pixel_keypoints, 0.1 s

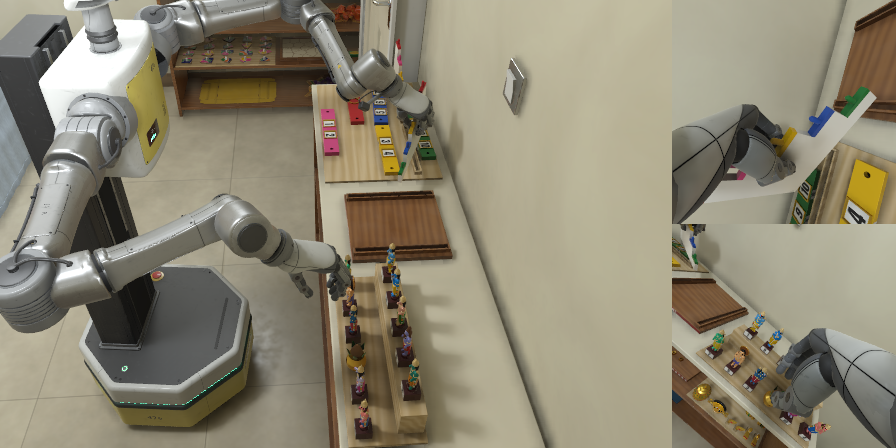R -31 122 1100, 8 72 69, 97 -21 11, 28, tips 15 29 134, 25 72 135, 6 73 135, -11 73 131. L 219 -263 1588, 18 38 91, -90 -30 30, 5, tips 16 -38 134, 26 -60 136, 6 -59 135, -12 -57 131. Base. Camera 1045, 1 -73 -68

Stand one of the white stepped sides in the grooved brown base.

R494491523485563520511553524t500500500i500501500m500500500r500500500 L573331474576368474581371474t502482494i498509496m501504498r500504499 B500500500
